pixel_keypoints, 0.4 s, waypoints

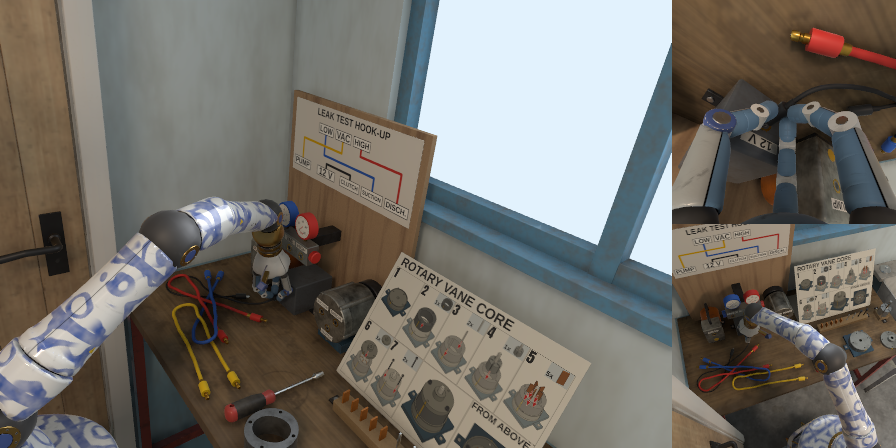R -157 178 1234, 0 78 62, -79 -38 48, 8, tips 0 -15 146, 9 8 144, -4 7 144. Base. Camera 1536, 10 -91 -41

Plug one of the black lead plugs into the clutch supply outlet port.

R434551500441605502435600499t500512494i491490493m506492495 B500500500
